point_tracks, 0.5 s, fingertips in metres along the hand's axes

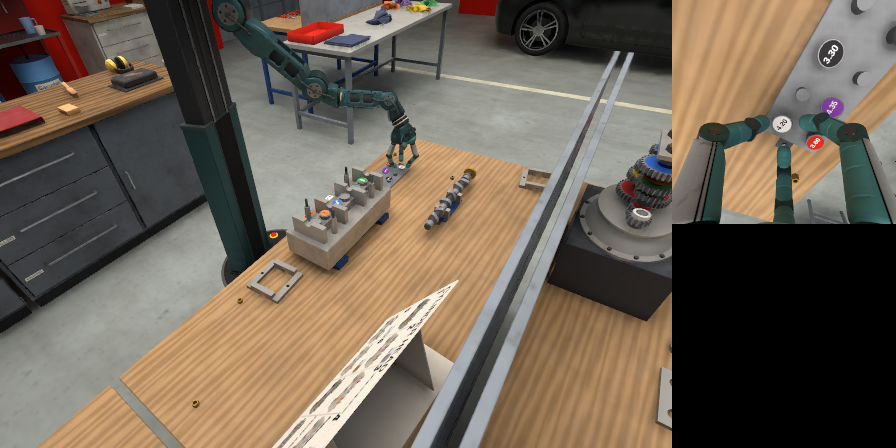R 256 -242 1432, 6 76 65, -80 -35 48, 41, tips 0 -28 152, 25 15 152, -25 15 152. Base. Camera 799, -6 -76 -65
0: (402.3, 133.1, 1.355)
1: (407.5, 163.4, 1.417)
2: (393.5, 159.2, 1.447)
3 thumb: (0.000, -0.028, 0.152)
4 index: (0.025, 0.015, 0.152)
5 middle: (-0.025, 0.015, 0.152)
base: (0.000, 0.000, 0.000)

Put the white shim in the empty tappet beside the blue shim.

0: (402.4, 134.7, 1.357)
1: (407.6, 164.8, 1.420)
2: (393.5, 160.6, 1.449)
4 index: (0.025, 0.014, 0.152)
5 middle: (-0.025, 0.014, 0.152)
